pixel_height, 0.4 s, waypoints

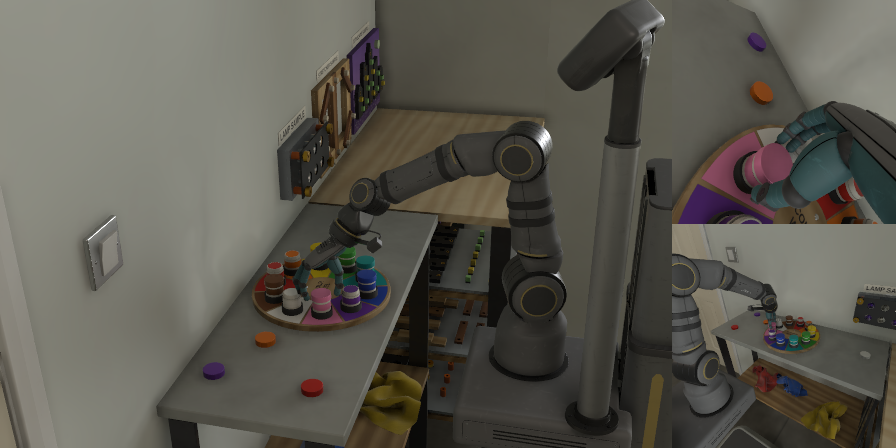R -60 889 1519, 0 100 0, -98 0 -18, 48, tips 12 9 105, 17 69 105, 3 70 105. Base. Camera 952, -2 44 90, 100 4 0

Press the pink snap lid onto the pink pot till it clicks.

R320285076500500500472t500515500i500485500m500485500 B500500500
